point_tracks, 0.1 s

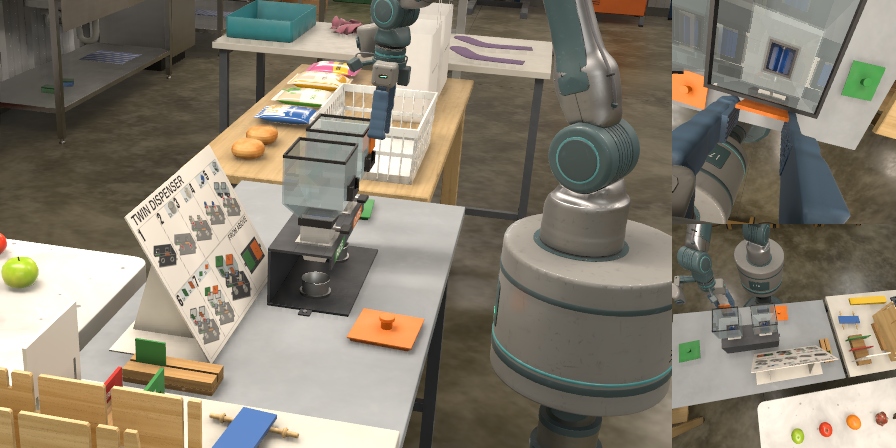R 96 -203 2030, -9 91 40, 22 -37 90, 53. Base. Camera 888, 4 -92 -38
0: (387.1, 70.8, 1.982)
1: (377.5, 131.4, 1.997)
2: (383.7, 121.7, 2.063)
base: (0.000, 0.000, 0.000)

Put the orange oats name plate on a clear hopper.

0: (387.5, 73.0, 1.983)
1: (377.9, 132.9, 2.002)
2: (383.3, 124.3, 2.059)
